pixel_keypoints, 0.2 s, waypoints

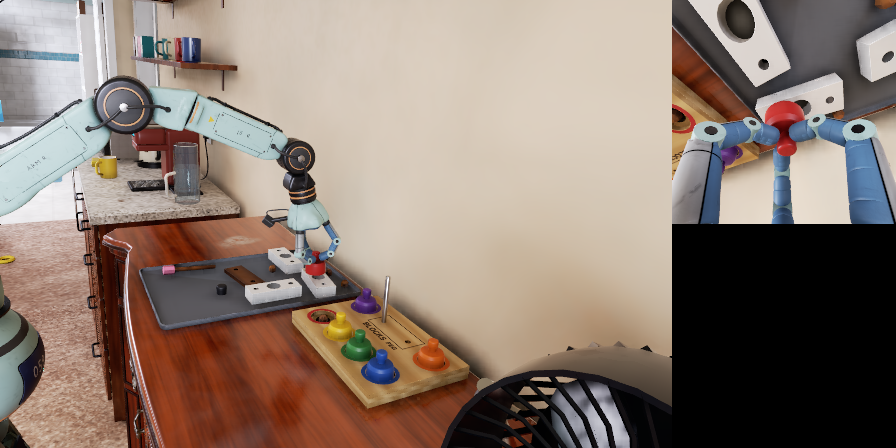R -45 85 1182, 17 93 34, 49 -38 79, 14, tips 0 -14 130, 15 6 131, -14 5 131. Base. Camera 1480, 6 -95 -30

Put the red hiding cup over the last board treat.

R473492448480570454485564445t500501499i493498496m507499497 B500500500
